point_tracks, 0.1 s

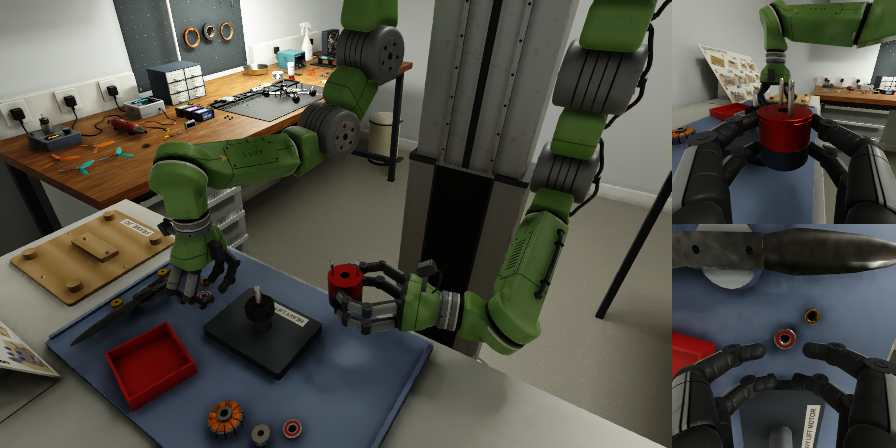R -235 131 733, 0 83 56, 49 -48 72, 36, tips 19 -25 131, 18 26 131, -18 15 131, -18 -16 131. L 20 110 660, -96 -16 24, 29 -53 79, 50, tips 19 33 146, 18 -33 145, -18 -33 145, -18 34 146. Base. Camera 549, 0 -83 -56
0: (196.4, 241.4, 0.666)
1: (197.7, 302.6, 0.713)
2: (219.4, 284.3, 0.753)
3: (0.019, -0.025, 0.131)
4: (0.018, 0.026, 0.131)
5: (-0.018, 0.015, 0.131)
6: (-0.018, -0.016, 0.131)
10: (418.7, 303.7, 0.631)
11: (352.0, 275.4, 0.688)
12: (340.8, 303.2, 0.632)
13: (0.019, 0.033, 0.146)
14: (0.018, -0.033, 0.145)
15: (-0.018, -0.033, 0.145)
16: (-0.018, 0.034, 0.146)
base: (0.000, 0.000, 0.000)

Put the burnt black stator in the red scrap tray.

0: (196.1, 221.9, 0.636)
1: (197.7, 287.8, 0.682)
2: (219.8, 268.3, 0.725)
3: (0.019, -0.026, 0.131)
4: (0.018, 0.028, 0.131)
5: (-0.018, 0.025, 0.131)
6: (-0.018, -0.025, 0.131)
10: (419.0, 303.4, 0.631)
11: (351.2, 277.8, 0.682)
12: (342.4, 299.8, 0.638)
13: (0.019, -0.008, 0.130)
14: (0.017, 0.023, 0.111)
15: (-0.019, 0.023, 0.112)
16: (-0.019, -0.021, 0.118)
